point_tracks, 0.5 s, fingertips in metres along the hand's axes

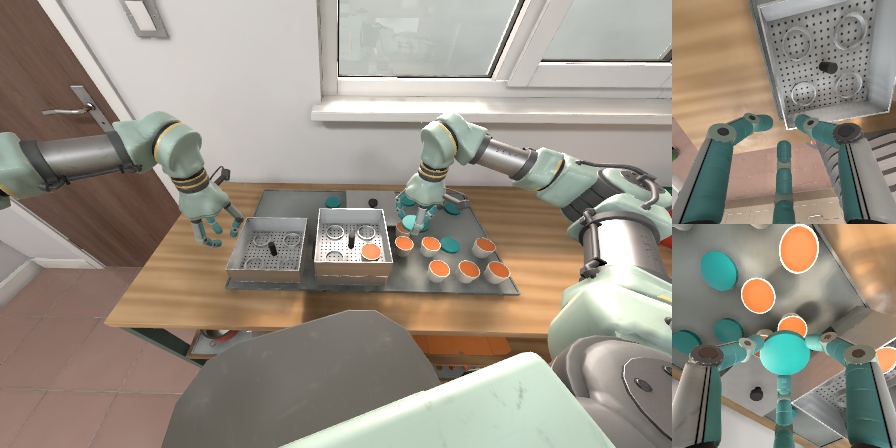R 215 -8 615, 0 69 72, -97 18 -17, 55, tips 0 -34 146, 31 18 146, -32 19 146. L -278 25 549, 0 69 73, 96 -21 20, 30, tips 0 23 147, 20 -12 147, -20 -11 146. Base. Camera 1296, 0 -69 -73
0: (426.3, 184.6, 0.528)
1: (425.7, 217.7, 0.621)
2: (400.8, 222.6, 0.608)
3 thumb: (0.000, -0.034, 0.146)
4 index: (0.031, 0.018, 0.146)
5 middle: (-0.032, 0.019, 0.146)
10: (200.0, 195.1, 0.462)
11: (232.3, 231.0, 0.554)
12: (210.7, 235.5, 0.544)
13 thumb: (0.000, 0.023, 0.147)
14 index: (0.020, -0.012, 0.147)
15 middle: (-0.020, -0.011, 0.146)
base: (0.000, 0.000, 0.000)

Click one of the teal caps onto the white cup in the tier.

0: (410.9, 188.2, 0.498)
1: (411.4, 226.4, 0.582)
2: (387.9, 223.8, 0.588)
3 thumb: (0.000, -0.029, 0.145)
4 index: (0.026, 0.014, 0.145)
5 middle: (-0.026, 0.016, 0.145)
10: (200.1, 195.1, 0.462)
11: (232.4, 230.9, 0.554)
12: (210.7, 235.5, 0.544)
15 middle: (-0.020, -0.011, 0.147)
base: (0.000, 0.000, 0.001)
